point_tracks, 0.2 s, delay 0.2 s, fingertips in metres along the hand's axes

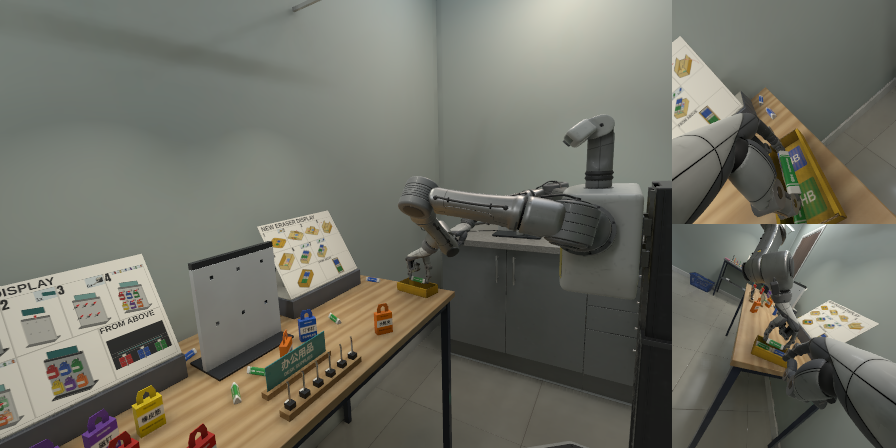R 538 134 1586, -13 99 0, -89 -12 -43, 0, tips 27 85 102, 31 119 131, 5 43 70, -10 41 64. L 343 223 1460, 7 98 17, 70 8 -71, 41, tips 12 -11 134, 17 -89 135, 7 -48 68, -11 -47 60. Base. Camera 553, -7 -98 -17
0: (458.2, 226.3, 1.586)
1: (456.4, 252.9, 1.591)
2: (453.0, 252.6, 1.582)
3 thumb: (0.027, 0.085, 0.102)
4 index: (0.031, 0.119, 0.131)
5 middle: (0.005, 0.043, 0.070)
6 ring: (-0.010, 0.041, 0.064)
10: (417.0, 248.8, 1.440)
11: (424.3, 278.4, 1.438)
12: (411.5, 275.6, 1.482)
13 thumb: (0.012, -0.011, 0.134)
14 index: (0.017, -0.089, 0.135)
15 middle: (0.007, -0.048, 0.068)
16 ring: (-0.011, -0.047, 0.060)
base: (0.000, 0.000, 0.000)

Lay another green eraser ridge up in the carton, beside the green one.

3 thumb: (0.027, 0.085, 0.103)
4 index: (0.031, 0.118, 0.131)
5 middle: (0.006, 0.043, 0.070)
6 ring: (-0.010, 0.041, 0.063)
10: (416.7, 255.9, 1.445)
11: (422.4, 284.9, 1.450)
12: (412.7, 282.7, 1.482)
13 thumb: (0.012, -0.022, 0.133)
14 index: (0.017, -0.078, 0.135)
16 ring: (-0.011, -0.046, 0.060)
